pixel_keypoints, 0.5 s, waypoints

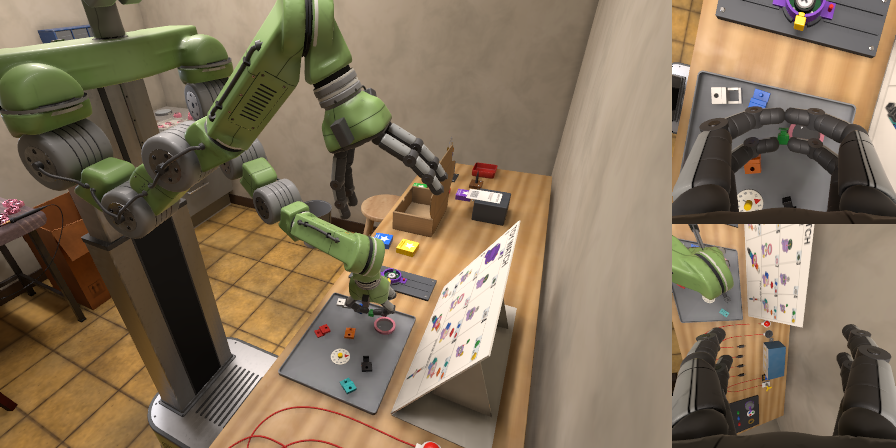R 79 -46 558, 47 79 39, 81 -21 -54, 126, tips 18 -74 147, 18 74 147, -18 74 147, -18 -74 147. L 94 210 969, 15 59 80, 96 10 -25, 0, tips 18 7 130, 18 -6 130, -18 -13 130, -18 12 131. Base. Camera 748, -5 -85 -53

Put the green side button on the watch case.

R516343500 L546567547540599547534603535t500499500i500501499m500503499r500497499 B500500500
